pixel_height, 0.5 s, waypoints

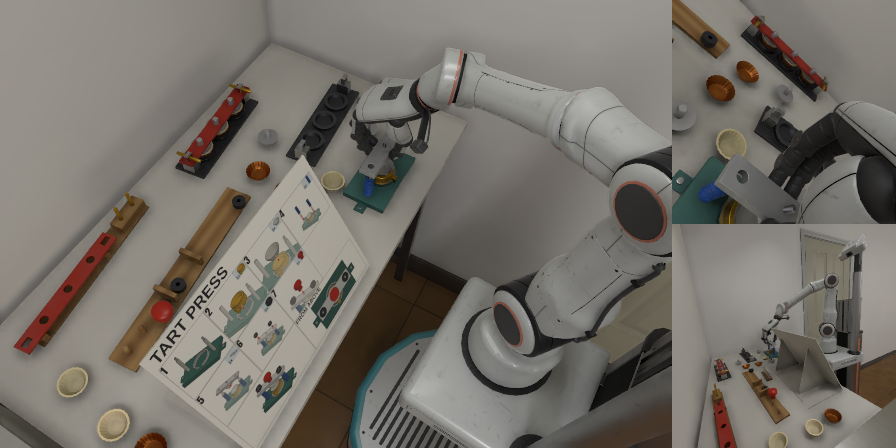R 113 857 733, 12 99 11, -87 5 50, 31, tips 22 41 176, 34 92 178, 9 94 178, -15 61 80, -31 59 72. Base. Camera 973, 2 84 54, 100 -2 0

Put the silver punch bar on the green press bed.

R380154093501501500485t504527492i498484495m499483493r500500500l501500500 B500500500
